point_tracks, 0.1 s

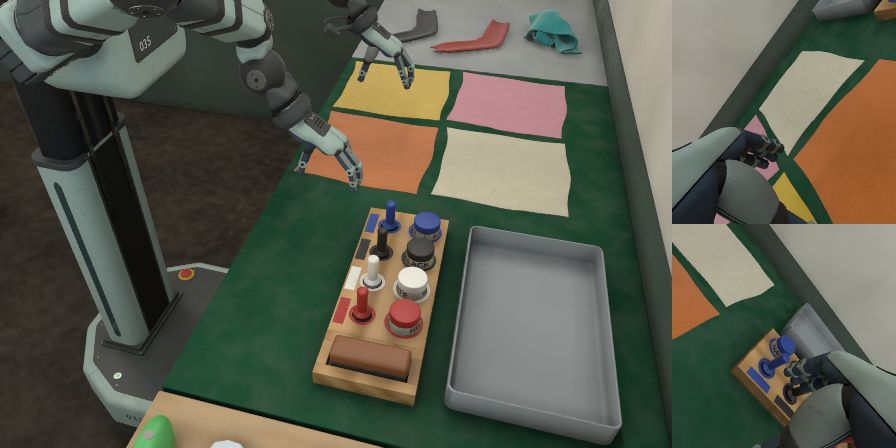R -12 -83 953, 1 75 66, 95 20 -24, 81, tips 12 -11 103, 18 89 104, 3 90 105, -11 90 102. L 102 -302 1200, 1 75 66, -95 -19 23, 81, tips 13 11 103, 17 -89 104, 3 -90 105, -10 -90 102. Base. Camera 681, -1 -75 -66
0: (326.3, 109.9, 0.874)
1: (299.6, 168.1, 0.965)
2: (356.6, 178.7, 0.941)
3: (0.012, -0.011, 0.103)
4: (0.018, 0.089, 0.104)
5: (0.003, 0.090, 0.105)
6: (-0.011, 0.090, 0.102)
10: (386.3, 23.7, 1.121)
11: (360.2, 76.5, 1.211)
12: (406.7, 83.0, 1.188)
13: (0.013, 0.011, 0.103)
14: (0.017, -0.089, 0.104)
15: (0.003, -0.090, 0.105)
16: (-0.010, -0.090, 0.102)
base: (0.000, 0.000, 0.000)

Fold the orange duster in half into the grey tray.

0: (326.3, 110.6, 0.874)
1: (299.7, 168.7, 0.965)
2: (356.6, 179.3, 0.941)
3: (0.012, -0.010, 0.103)
4: (0.017, 0.090, 0.104)
10: (383.8, 27.2, 1.108)
11: (357.6, 80.3, 1.198)
12: (404.5, 86.9, 1.175)
13: (0.013, 0.011, 0.104)
14: (0.018, -0.089, 0.104)
15: (0.003, -0.089, 0.105)
base: (0.002, 0.016, 0.000)
